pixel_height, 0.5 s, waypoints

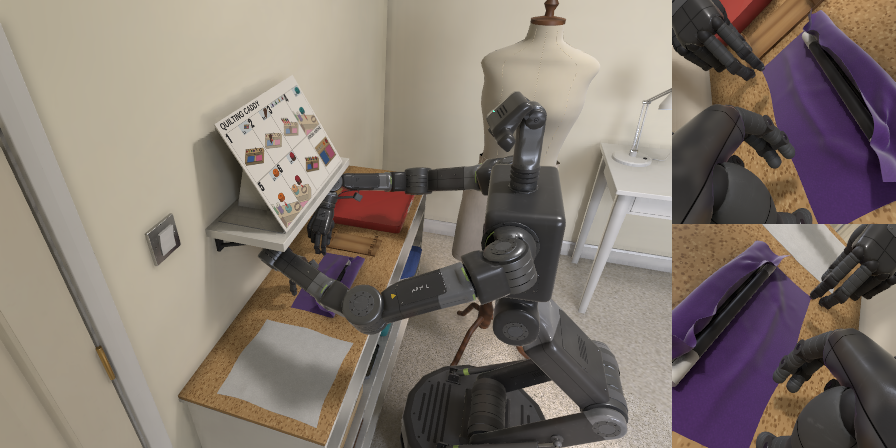R -64 901 1240, -4 100 2, -33 0 -94, 45, tips 15 17 124, 24 77 125, 6 76 125, -10 41 66, -21 39 60. L -141 901 1040, -4 100 2, -33 0 -94, 45, tips 15 -16 124, 24 -77 125, 6 -77 125, -10 -40 66, -21 -39 60. Base. Camera 961, -2 55 84, 100 3 0

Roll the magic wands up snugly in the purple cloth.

R321245061501500504501t500500500i501499500m500500500r500500499l500500499 L295283062501500504499t500500500i500500500m500500500r500500500l501500499 B500500500
